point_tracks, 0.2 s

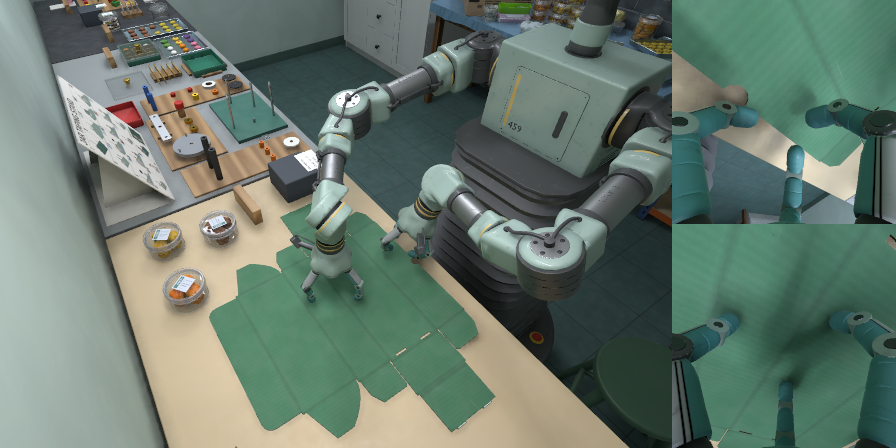R -7 148 957, 3 70 72, 85 -40 35, 101, tips 0 -56 146, 51 28 145, -52 32 146. L 160 58 1030, -28 60 75, -87 16 -46, 46, tips 0 31 133, 28 -19 135, -28 -2 130. Base. Camera 805, -2 -70 -72
0: (330.0, 252.8, 0.871)
1: (309.7, 297.3, 0.936)
2: (353.2, 274.2, 0.978)
3: (0.000, -0.056, 0.146)
4: (0.051, 0.028, 0.145)
5: (-0.052, 0.032, 0.146)
10: (418.7, 217.3, 0.940)
11: (387.3, 248.4, 1.014)
12: (408.3, 243.5, 1.045)
13: (0.000, 0.031, 0.133)
14: (0.028, -0.019, 0.135)
15: (-0.028, -0.002, 0.130)
base: (0.000, 0.000, 0.000)

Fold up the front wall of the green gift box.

0: (330.7, 257.8, 0.886)
1: (313.5, 299.6, 0.955)
2: (351.2, 279.4, 0.991)
3: (0.000, -0.055, 0.147)
4: (0.047, 0.027, 0.147)
5: (-0.049, 0.028, 0.147)
10: (413.9, 210.1, 0.916)
11: (383.2, 243.7, 0.990)
12: (404.5, 239.0, 1.019)
14: (0.028, -0.013, 0.133)
15: (-0.027, -0.014, 0.133)
